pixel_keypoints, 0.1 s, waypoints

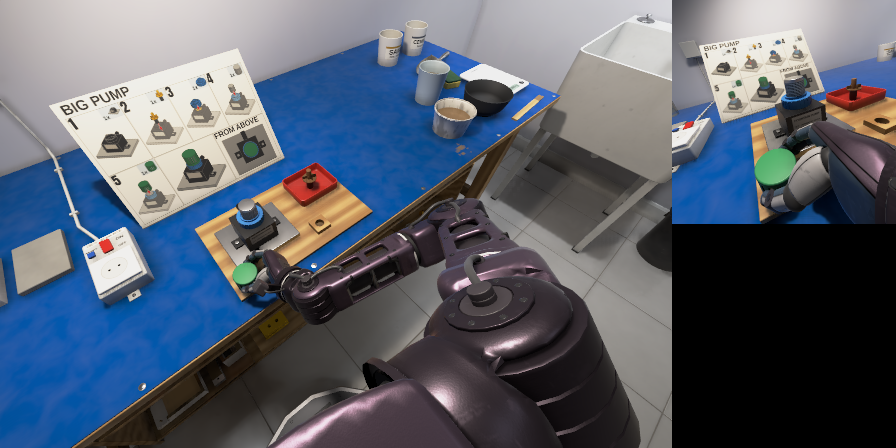R -182 107 595, -79 39 48, -4 -80 60, 46, tips 13 9 105, 20 68 106, 5 68 105, -8 34 54, -18 33 49. Base. Camera 580, 0 -60 -80

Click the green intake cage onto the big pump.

R452539481409588490413554476t501513499i500493499m500494499r500500499l500500500 B500500500
